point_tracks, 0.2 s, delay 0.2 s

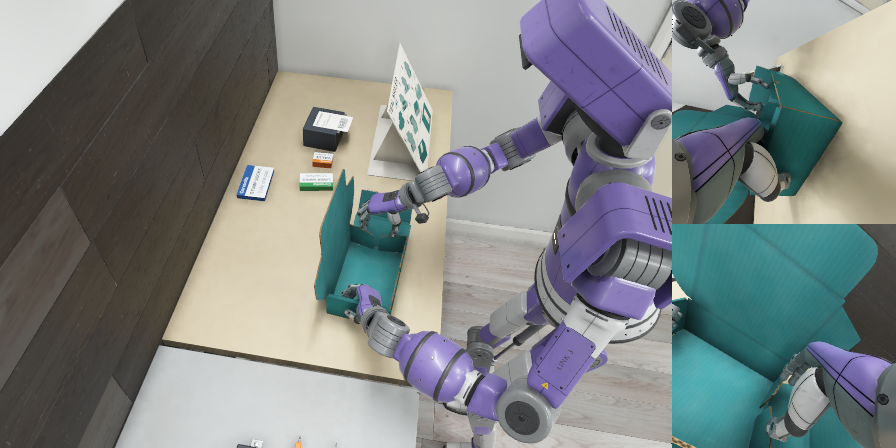R 111 14 1388, -6 64 76, -95 -28 16, 57, tips 15 11 124, 22 82 126, 4 83 125, -12 84 122. L 32 208 1281, -58 30 76, -25 82 -52, 3, tips 12 -41 121, 22 -58 124, 4 -60 125, -13 -62 122. Base. Camera 1147, 1 -65 -76
0: (383.3, 197.3, 1.296)
1: (391.4, 232.6, 1.381)
2: (363.4, 224.4, 1.394)
3: (0.015, 0.011, 0.124)
4: (0.022, 0.082, 0.126)
5: (0.004, 0.083, 0.125)
6: (-0.012, 0.084, 0.122)
10: (380.3, 299.4, 1.190)
11: (347.3, 313.2, 1.275)
12: (349.5, 304.8, 1.287)
13: (0.012, -0.041, 0.121)
14: (0.022, -0.058, 0.124)
15: (0.004, -0.060, 0.125)
16: (-0.013, -0.062, 0.122)
base: (0.000, 0.000, 0.000)

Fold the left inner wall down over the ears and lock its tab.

0: (383.2, 199.7, 1.303)
1: (393.1, 234.8, 1.388)
2: (362.8, 226.2, 1.401)
3: (0.015, 0.004, 0.124)
4: (0.022, 0.082, 0.125)
10: (382.3, 304.9, 1.212)
11: (347.1, 316.5, 1.293)
12: (349.1, 309.2, 1.304)
13: (0.019, -0.065, 0.109)
14: (0.020, -0.041, 0.117)
15: (0.004, -0.050, 0.121)
16: (-0.012, -0.056, 0.120)
